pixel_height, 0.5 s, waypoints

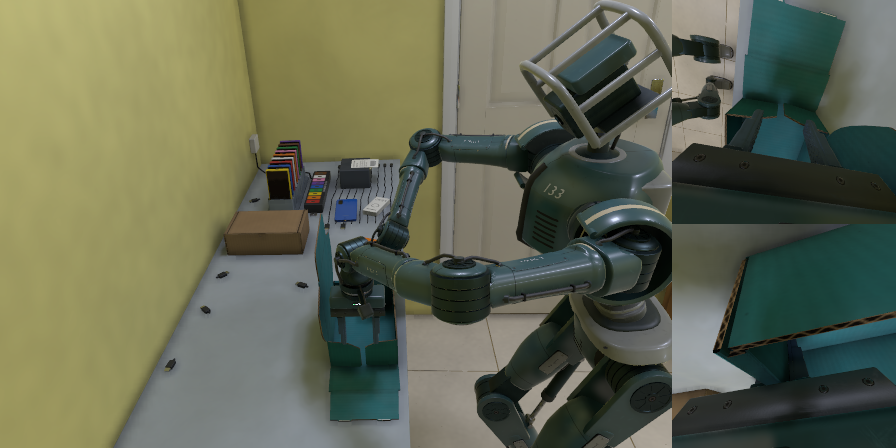R -12 852 1171, -49 87 4, -7 1 -100, 12. L -6 782 935, 0 100 1, -100 -1 5, 57. Base. Camera 874, -3 48 88, 100 7 0

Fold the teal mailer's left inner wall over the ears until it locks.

R354299017498497502498 L359345101500459500494 B500500500
